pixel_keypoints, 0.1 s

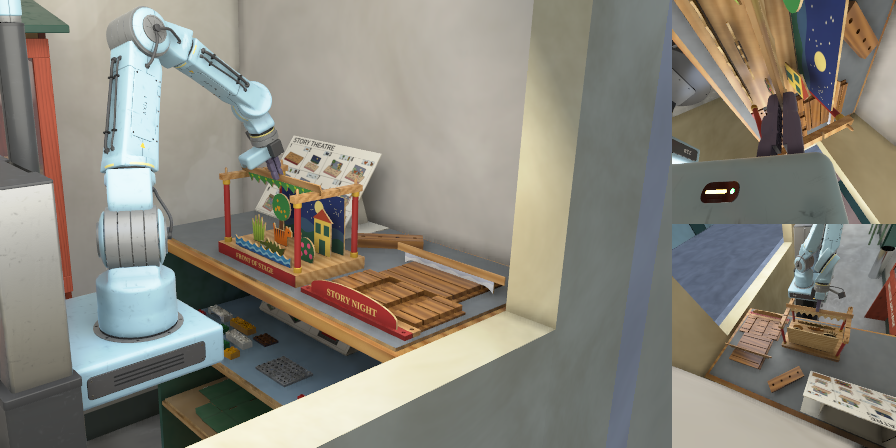R -146 -127 1704, 28 82 50, 70 -53 48, 3. Camera 603, 1 -96 -28

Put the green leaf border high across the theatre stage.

R425359500439425501442421499
